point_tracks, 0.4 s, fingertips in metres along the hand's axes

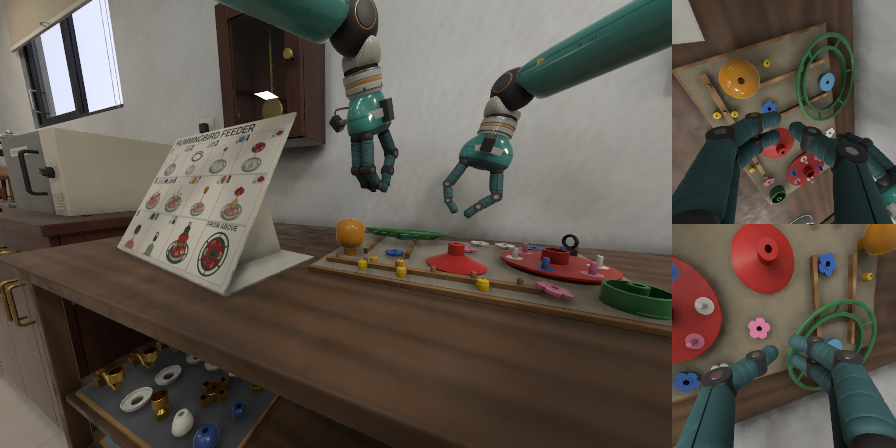R 262 -32 467, -30 93 20, -83 -36 43, 11, tips 0 -15 144, 12 13 145, -12 13 145. L 84 -77 416, 26 87 42, 67 -48 57, 8, tips 0 14 143, 12 -11 145, -12 -11 145. Base. Head -3 10. Camera 145, 0 -99 -17
0: (485.9, 150.3, 0.443)
1: (468.8, 210.2, 0.461)
2: (453.1, 205.3, 0.474)
3 thumb: (0.000, -0.015, 0.144)
4 index: (0.012, 0.013, 0.145)
5 middle: (-0.012, 0.013, 0.145)
10: (367.5, 111.8, 0.365)
11: (384.4, 178.8, 0.424)
12: (376.0, 184.4, 0.408)
13 thumb: (0.000, 0.014, 0.143)
14 index: (0.012, -0.011, 0.145)
15 middle: (-0.012, -0.011, 0.145)
base: (0.000, 0.000, 0.000)
head: (-0.052, 0.172)

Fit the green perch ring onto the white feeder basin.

0: (481.2, 159.3, 0.471)
1: (464.4, 215.5, 0.490)
2: (447.2, 209.3, 0.508)
3 thumb: (0.000, -0.018, 0.145)
4 index: (0.012, 0.017, 0.146)
5 middle: (-0.012, 0.017, 0.146)
10: (372.4, 144.2, 0.402)
11: (386.4, 199.1, 0.471)
12: (378.1, 207.6, 0.448)
13 thumb: (0.000, 0.018, 0.145)
14 index: (0.012, -0.016, 0.147)
15 middle: (-0.012, -0.016, 0.147)
